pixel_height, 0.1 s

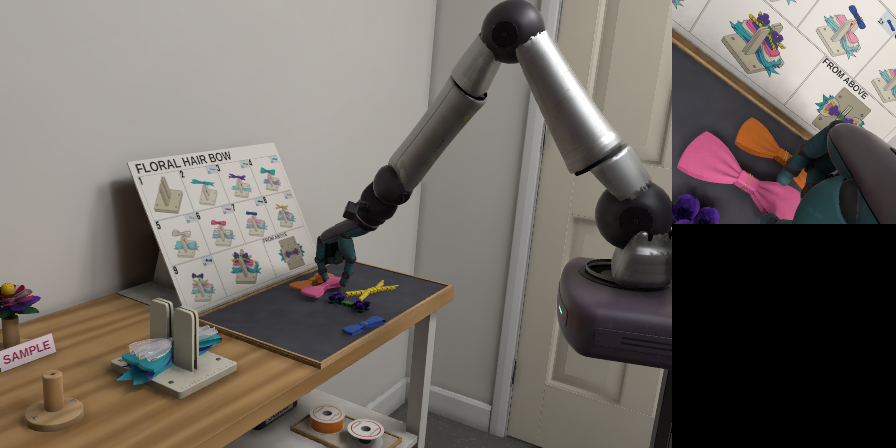R 20 455 1317, 0 100 0, -82 0 57, 15, tips 15 25 124, 15 67 125, 7 43 67, -10 40 59, -21 40 54. Base. Camera 489, 1 25 97, 100 -5 0

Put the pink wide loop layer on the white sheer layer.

R325263070500500500485t501510498i501490498m500500497r500501498l500501498 B500500500
